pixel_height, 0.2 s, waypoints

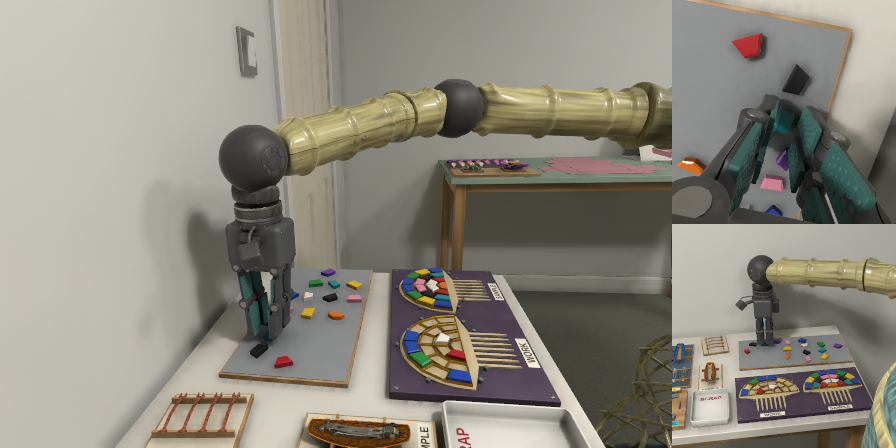R -110 297 527, -1 100 0, -96 -1 29, 21. Camera 338, -1 29 96, 100 4 0

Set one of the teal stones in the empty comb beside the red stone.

R268322032500500500500
